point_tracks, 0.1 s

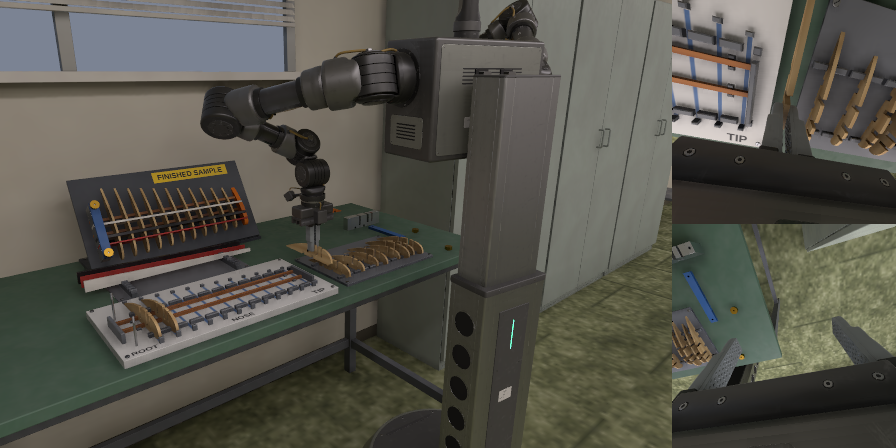R 413 -312 1846, 0 96 30, 78 -18 60, 110. L -64 62 1392, 0 96 29, 77 -18 61, 5. Base. Camera 1383, 0 -96 -29
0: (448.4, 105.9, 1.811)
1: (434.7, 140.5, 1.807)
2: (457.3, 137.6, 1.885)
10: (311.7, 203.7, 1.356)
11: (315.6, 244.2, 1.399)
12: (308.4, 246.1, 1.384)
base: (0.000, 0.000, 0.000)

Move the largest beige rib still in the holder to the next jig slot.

0: (448.7, 106.0, 1.811)
1: (434.9, 140.6, 1.808)
2: (457.5, 137.6, 1.885)
10: (293.3, 207.3, 1.322)
11: (297.1, 248.8, 1.364)
12: (291.1, 250.5, 1.352)
